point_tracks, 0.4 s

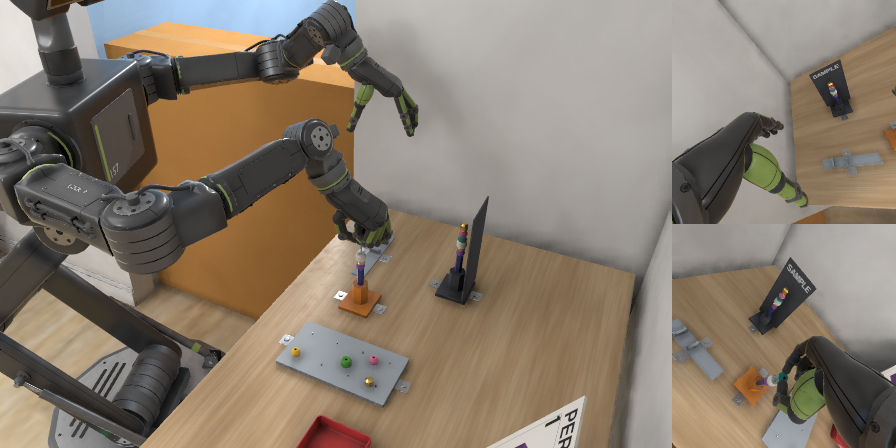R 45 39 1011, -8 81 58, 98 18 -12, 3, tips 18 33 106, 18 58 108, 7 45 64, -10 42 57, -22 41 52. L 89 -190 1126, 1 83 56, -99 -7 12, 96, tips 15 12 123, 21 -106 124, 4 -106 125, -13 -107 122, -28 -104 102. Base. Camera 1515, -1 -83 -56
0: (367.8, 187.7, 0.942)
1: (353.8, 243.7, 1.013)
2: (366.7, 246.1, 1.010)
3: (0.018, 0.033, 0.106)
4: (0.018, 0.058, 0.108)
5: (0.007, 0.045, 0.064)
6: (-0.010, 0.042, 0.057)
7: (-0.022, 0.041, 0.052)
10: (382.1, 67.5, 1.060)
11: (350.7, 125.6, 1.133)
12: (409.2, 128.6, 1.119)
13: (0.015, 0.012, 0.123)
14: (0.021, -0.106, 0.124)
15: (0.004, -0.106, 0.125)
16: (-0.013, -0.107, 0.122)
17: (-0.028, -0.104, 0.102)
base: (0.000, 0.000, 0.000)

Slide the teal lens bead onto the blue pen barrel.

0: (368.0, 192.2, 0.951)
1: (355.0, 247.7, 1.021)
2: (365.9, 249.7, 1.019)
3: (0.018, 0.037, 0.104)
4: (0.019, 0.055, 0.107)
6: (-0.011, 0.043, 0.057)
7: (-0.021, 0.041, 0.052)
10: (382.2, 67.5, 1.060)
11: (350.7, 125.5, 1.134)
12: (409.2, 128.6, 1.120)
